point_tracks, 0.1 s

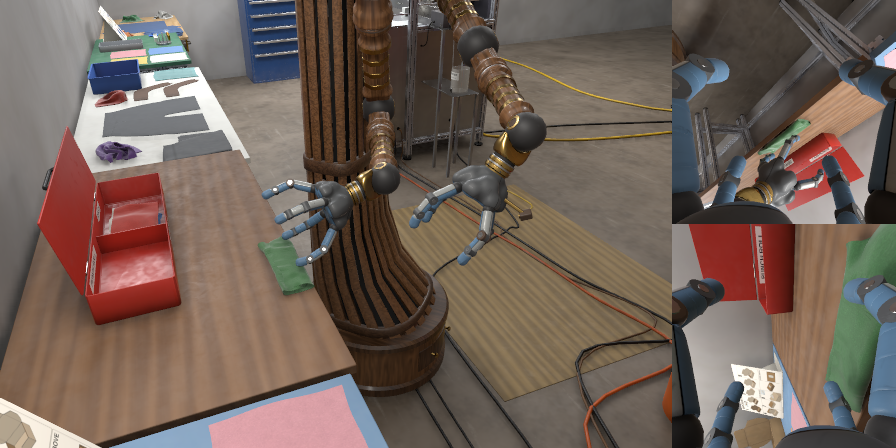R -127 8 1241, -89 44 -12, 46 87 -18, 170, tips 0 -95 179, 95 0 179, 0 95 179, -95 0 179. L 248 27 1135, -54 79 29, 28 50 -82, 160, tips 0 89 179, 90 0 179, 0 -90 179, -90 0 179. Base. Camera 1599, -3 -86 -51
0: (327.0, 205.2, 1.255)
1: (267.6, 193.5, 1.258)
2: (301.0, 260.0, 1.224)
3: (0.000, -0.095, 0.179)
4: (0.095, 0.000, 0.179)
5: (0.000, 0.095, 0.179)
6: (-0.095, 0.000, 0.179)
10: (476.7, 192.6, 1.100)
11: (463.0, 256.9, 1.061)
12: (426.6, 215.7, 1.209)
13: (0.000, 0.089, 0.179)
14: (0.090, 0.000, 0.179)
15: (0.000, -0.090, 0.179)
16: (-0.090, 0.000, 0.179)
base: (0.000, 0.000, 0.000)

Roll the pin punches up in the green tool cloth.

0: (325.6, 203.0, 1.255)
1: (266.2, 195.4, 1.262)
2: (302.0, 258.6, 1.229)
3: (0.000, -0.092, 0.179)
4: (0.093, 0.000, 0.179)
5: (0.000, 0.092, 0.179)
6: (-0.092, 0.000, 0.179)
10: (476.7, 192.6, 1.100)
11: (463.0, 256.9, 1.061)
12: (426.7, 215.8, 1.209)
13: (0.000, 0.090, 0.179)
14: (0.090, 0.000, 0.178)
15: (0.000, -0.089, 0.178)
16: (-0.090, 0.000, 0.178)
